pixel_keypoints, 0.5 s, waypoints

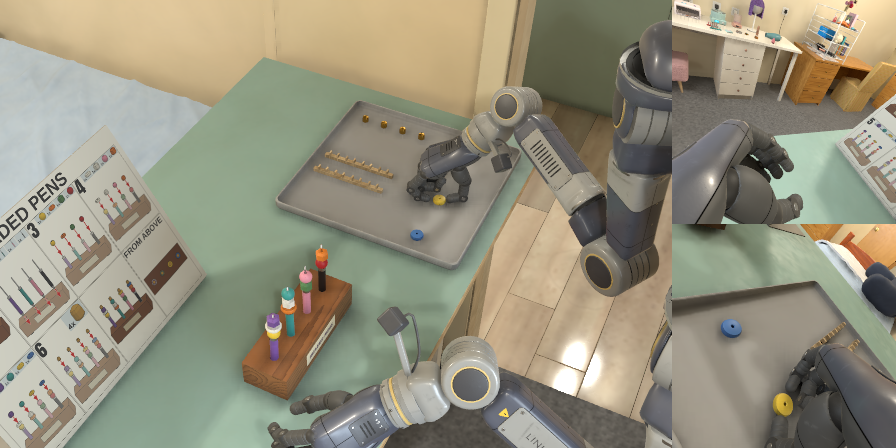R 183 -39 1630, 0 72 70, -100 -3 3, 15, tips 17 25 106, 17 68 107, 6 43 74, -10 40 66, -21 39 60. L -58 242 1114, -68 9 73, 56 -58 59, 25, tips 15 -27 124, 21 -66 125, 4 -67 125, -12 -67 122, -27 -69 109. Base. Camera 1111, 0 -72 -70

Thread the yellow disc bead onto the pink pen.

R606391501608468501593467501t500504500i500493501m499500500r500500499l500500500 L520802500464770501441812499t500500500i500499500m500500500r500500500l500500500 B500500500
